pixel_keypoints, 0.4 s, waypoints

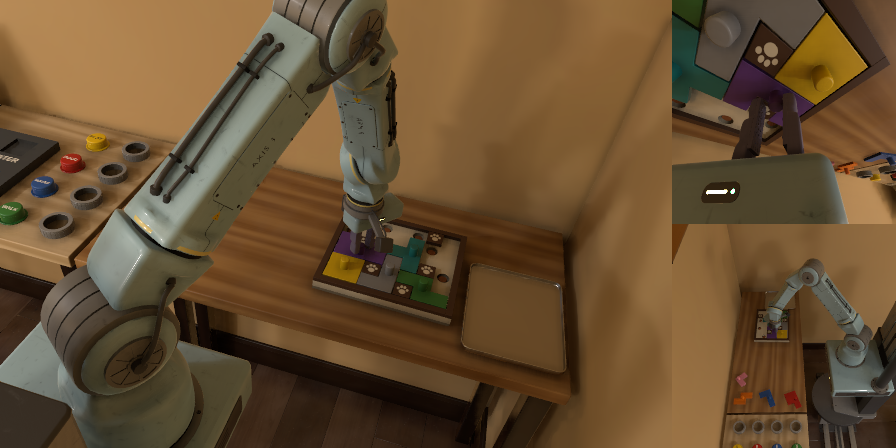R 40 39 1002, -8 75 66, -84 30 -45, 22. Base. Camera 726, 7 -76 -65

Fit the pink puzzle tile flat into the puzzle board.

R526433488529507489507519487 B500501500
